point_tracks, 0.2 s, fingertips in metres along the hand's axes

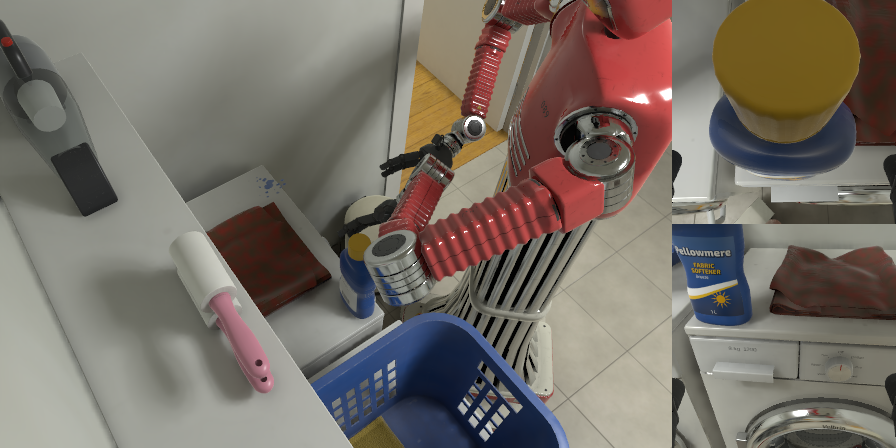R 180 -98 1547, -74 65 -18, -65 -62 43, 126, tips 18 -74 147, 18 74 147, -18 74 147, -18 -74 147. L 67 70 1344, -57 73 38, -54 -68 49, 126, tips 18 74 147, 18 -74 147, -18 -74 146, -18 74 146. Camera 2184, -1 -58 -81
0: (436.8, 156.0, 1.569)
1: (424.4, 202.2, 1.515)
2: (384.7, 168.9, 1.579)
3 thumb: (0.018, -0.074, 0.147)
4 index: (0.018, 0.074, 0.147)
5 middle: (-0.018, 0.074, 0.147)
6 ring: (-0.018, -0.074, 0.147)
10: (397.1, 215.4, 1.298)
11: (346.8, 231.8, 1.380)
12: (383.3, 277.8, 1.308)
13 thumb: (0.018, 0.074, 0.147)
14 index: (0.018, -0.074, 0.147)
15 middle: (-0.018, -0.074, 0.146)
16 ring: (-0.018, 0.074, 0.146)

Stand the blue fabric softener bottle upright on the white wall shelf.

0: (436.7, 155.9, 1.569)
1: (424.3, 202.2, 1.515)
2: (384.7, 168.8, 1.578)
6 ring: (-0.018, -0.073, 0.147)
10: (398.3, 223.9, 1.329)
11: (344.7, 238.7, 1.396)
12: (380.6, 284.5, 1.324)
13 thumb: (0.018, 0.073, 0.146)
16 ring: (-0.018, 0.074, 0.147)
